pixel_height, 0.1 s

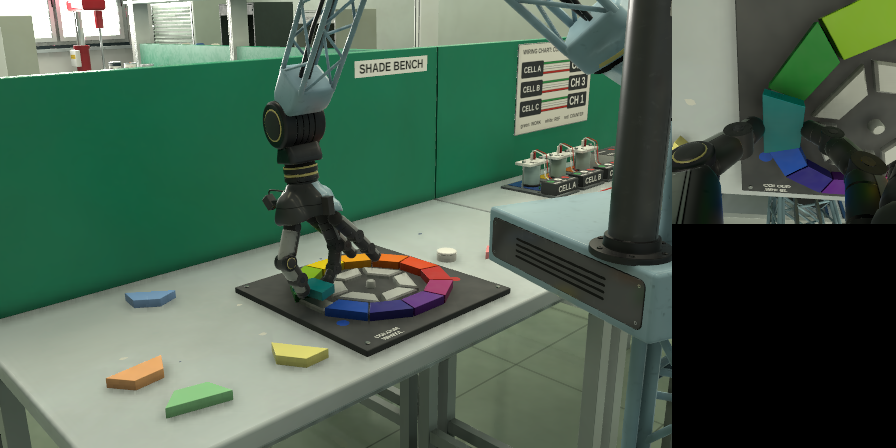R -47 446 1159, 10 99 -8, 70 -2 71, 37, tips 0 -33 177, 30 125 157, 0 28 179, -30 125 157. Base. Camera 496, -1 29 96, 100 3 0

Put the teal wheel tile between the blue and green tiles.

R317280047501509499485t500506499i500501500m500488497r500501500 B500500500
